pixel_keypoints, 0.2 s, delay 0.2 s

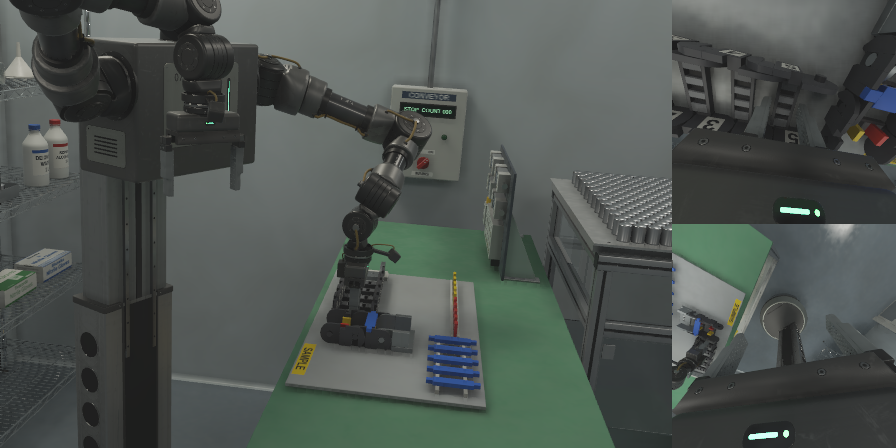R -221 -64 1268, -5 96 26, -81 11 -58, 110. L 43 198 1800, -6 96 26, -13 25 -96, 36. Base. Camera 687, 6 -96 -26

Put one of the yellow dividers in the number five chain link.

L533513497
